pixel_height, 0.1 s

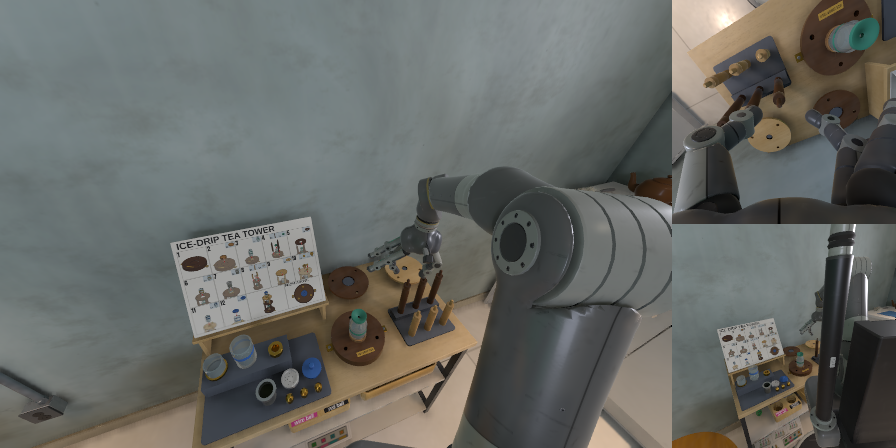R 235 560 528, -5 100 1, -99 -5 16, 59, tips 0 -42 176, 30 125 157, 0 40 178, -30 124 157. Base. Camera 811, 0 58 81, 100 0 0

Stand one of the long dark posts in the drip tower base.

R410271241500503500501t500499500i500500500m500500500r500499501 B500500500
